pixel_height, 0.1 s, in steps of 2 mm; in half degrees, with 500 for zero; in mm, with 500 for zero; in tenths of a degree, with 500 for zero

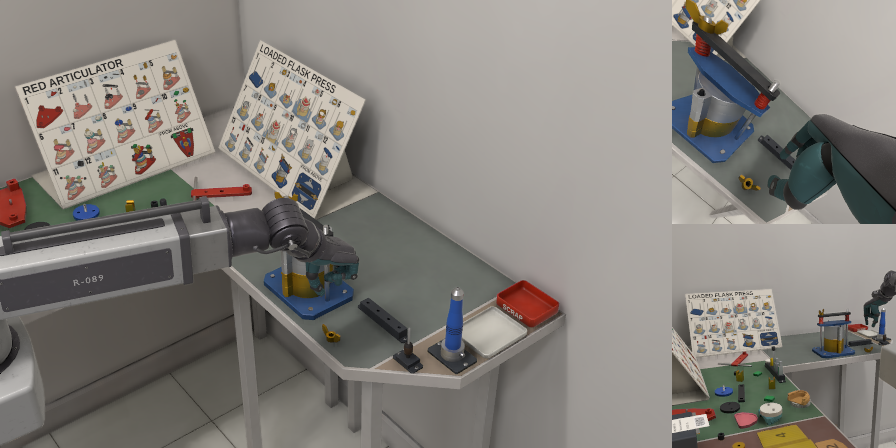R -23 1052 1304, 0 100 1, 74 -1 68, 11, tips 15 26 122, 15 69 123, 6 36 87, -9 31 79, -18 32 70. Base. Camera 2029, -1 57 82, 100 1 0

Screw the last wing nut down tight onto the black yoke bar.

R329306461500500500501t500500500i501501501m500500500r500500499l501501500 B500500500
